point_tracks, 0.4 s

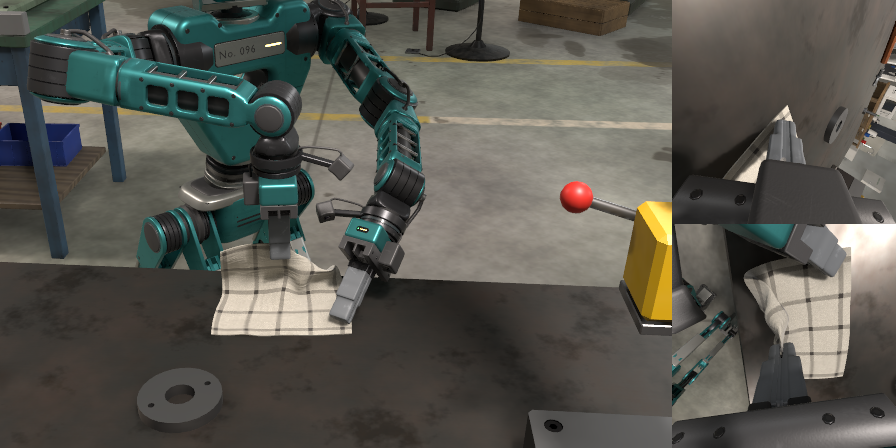R -79 35 1090, 0 87 49, 9 49 -87, 2. L 9 122 1069, -40 86 -30, -33 -44 -83, 0. Camera 619, 0 -89 -46
0: (276.1, 170.6, 1.031)
1: (278.7, 243.6, 1.099)
2: (279.2, 251.6, 1.080)
10: (375.1, 235.7, 1.105)
11: (339.3, 308.4, 1.061)
12: (343.9, 313.4, 1.077)

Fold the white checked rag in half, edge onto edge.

0: (277.4, 208.5, 0.965)
1: (279.4, 268.7, 1.055)
2: (279.9, 279.7, 1.040)
10: (375.0, 236.8, 1.106)
11: (339.2, 309.6, 1.062)
12: (343.9, 314.6, 1.079)
